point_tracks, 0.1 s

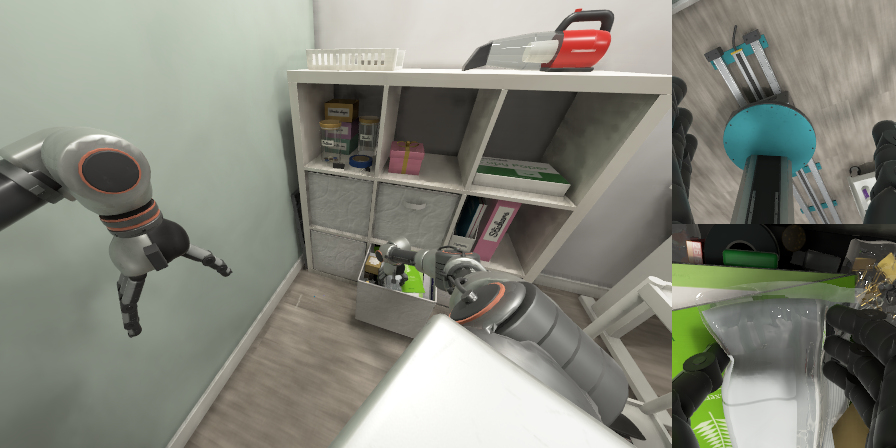R 258 274 1056, 1 78 63, -99 -9 13, 67, tips 0 -48 145, 23 38 147, 0 37 147, -23 37 147. L -273 120 397, 0 81 59, 73 -40 55, 126, tips 0 76 145, 23 -74 147, 0 -74 147, -23 -74 147. Base. Camera 1145, 0 -81 -59
0: (393.7, 264.4, 0.980)
1: (399.2, 282.3, 1.050)
2: (380.3, 280.0, 1.062)
3: (0.000, -0.048, 0.145)
4: (0.023, 0.038, 0.147)
5: (0.000, 0.037, 0.147)
6: (-0.023, 0.037, 0.147)
10: (147.6, 238.7, 0.326)
11: (222.6, 269.3, 0.437)
12: (130.1, 316.4, 0.357)
13: (0.000, 0.076, 0.145)
14: (0.023, -0.074, 0.147)
15: (0.000, -0.074, 0.147)
16: (-0.023, -0.074, 0.147)
base: (0.000, 0.000, 0.000)

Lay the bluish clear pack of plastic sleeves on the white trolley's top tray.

0: (392.9, 264.5, 0.981)
1: (396.8, 282.2, 1.052)
2: (381.3, 280.2, 1.062)
3: (0.000, -0.052, 0.145)
4: (0.023, 0.026, 0.147)
5: (0.000, 0.024, 0.147)
6: (-0.023, 0.024, 0.147)
10: (147.8, 238.6, 0.327)
11: (222.7, 269.3, 0.438)
12: (130.3, 316.4, 0.357)
